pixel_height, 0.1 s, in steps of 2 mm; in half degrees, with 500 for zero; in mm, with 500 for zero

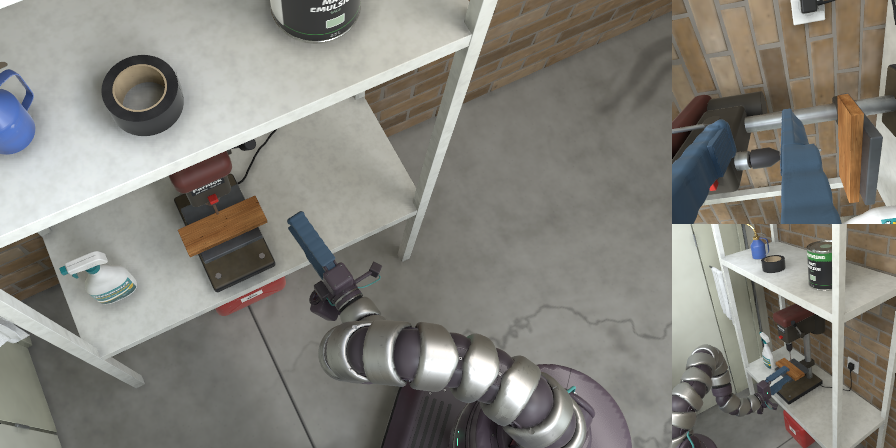R -74 1561 553, -57 0 82, 1 100 0, 51. Camera 2319, 1 94 34, 100 -1 0

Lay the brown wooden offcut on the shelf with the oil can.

R295227371500497500500
